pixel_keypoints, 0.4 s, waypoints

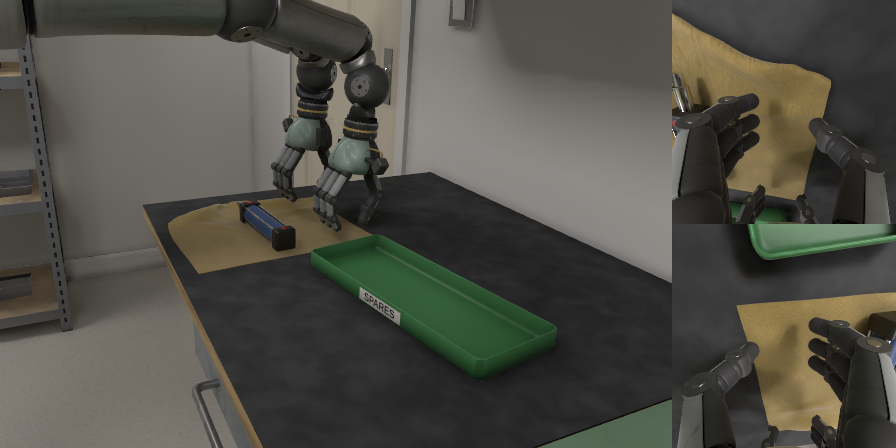R 20 -12 1089, -14 94 30, -85 4 -52, 51, tips 0 -36 145, 23 34 146, 0 33 146, -23 33 147. L -64 -68 1212, -12 95 29, 86 -5 51, 51, tips 0 36 145, 23 -34 146, 0 -33 147, -23 -34 146. Base. Camera 407, 2 -94 -35

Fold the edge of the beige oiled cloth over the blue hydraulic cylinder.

R517410505525506506489508503t500500500i500500500m500500500r500500500 L473381509483467510449469508t500500500i500500500m500500500r500500500 B500500500
